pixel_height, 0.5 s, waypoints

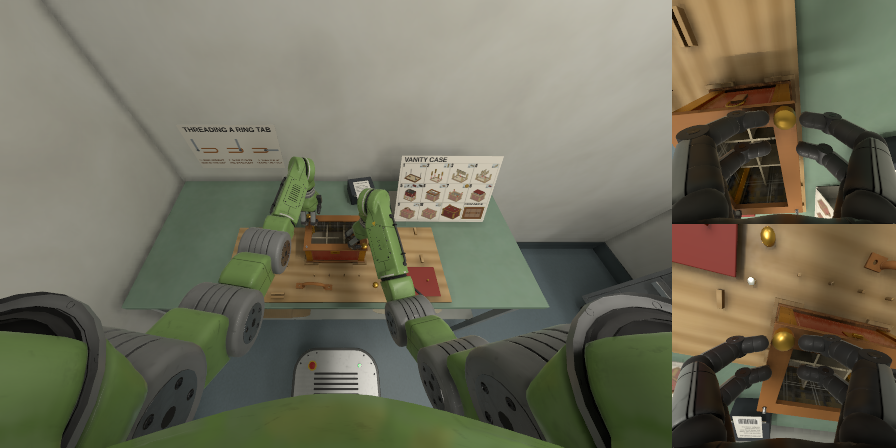R 101 740 414, -2 100 6, -97 0 -25, 28, tips 19 -22 131, 18 22 130, -18 22 130, -18 -22 131. L -92 743 528, 7 100 -2, 14 1 99, 29, tips 18 22 131, 18 -23 131, -18 -22 131, -18 22 130. Base. Head 0 56. Camera 877, 0 83 56, 100 0 0

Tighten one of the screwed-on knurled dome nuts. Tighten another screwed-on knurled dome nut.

R359244138500374500501t500500500i500501500m500500500 L311213135500373500501t500500500i500500500m500500500r500501500 B500500500 E501500
